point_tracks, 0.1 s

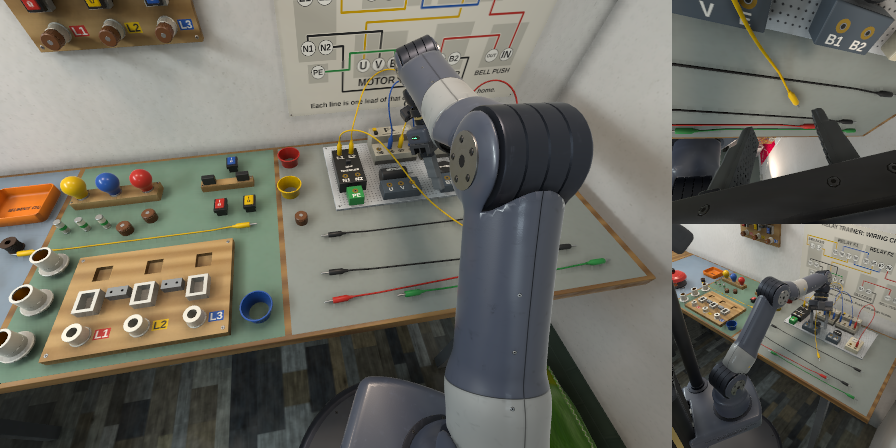R 230 -99 629, 38 84 38, 74 -53 41, 56. Base. Head 20 52. Camera 545, 0 -61 -79
0: (431.5, 118.2, 0.583)
1: (435.6, 183.8, 0.613)
2: (457.4, 166.7, 0.644)
base: (0.000, 0.000, 0.000)
head: (0.347, 0.908)

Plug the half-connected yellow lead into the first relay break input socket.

0: (436.1, 125.7, 0.586)
1: (446.4, 190.0, 0.608)
2: (466.2, 171.5, 0.642)
